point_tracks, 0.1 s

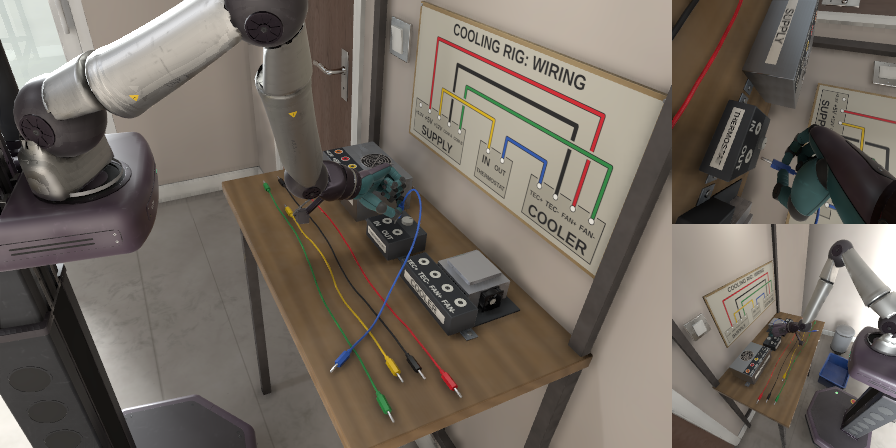R 138 -27 1005, 83 53 15, 22 -57 79, 1, tips 18 35 106, 19 56 108, 6 45 63, -10 43 56, -22 42 51. Base. Camera 660, 0 -81 -58
0: (354.5, 176.5, 0.987)
1: (403.6, 212.2, 0.997)
2: (404.8, 206.6, 1.014)
3: (0.018, 0.035, 0.106)
4: (0.019, 0.056, 0.108)
5: (0.006, 0.045, 0.063)
6: (-0.010, 0.043, 0.056)
7: (-0.022, 0.042, 0.051)
base: (0.000, 0.000, 0.000)

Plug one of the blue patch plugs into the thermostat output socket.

0: (356.9, 180.9, 0.990)
1: (406.8, 215.2, 1.000)
2: (407.7, 209.7, 1.016)
3: (0.020, 0.052, 0.096)
4: (0.023, 0.040, 0.097)
6: (-0.011, 0.042, 0.056)
7: (-0.021, 0.042, 0.051)
